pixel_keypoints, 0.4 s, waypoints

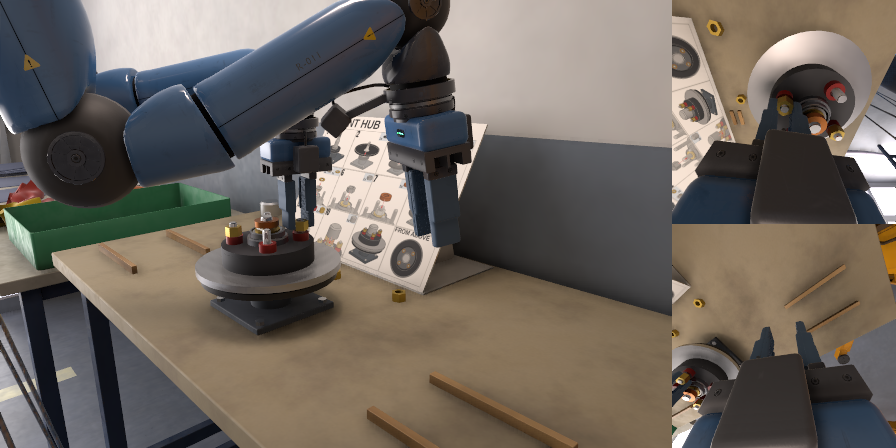R 107 4 563, 17 94 30, 28 25 -93, 34. L -58 -8 799, 2 96 26, -88 14 -46, 20. Base. Camera 341, -2 -96 -26

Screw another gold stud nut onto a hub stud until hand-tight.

R585337499 L459372492455493497467490484
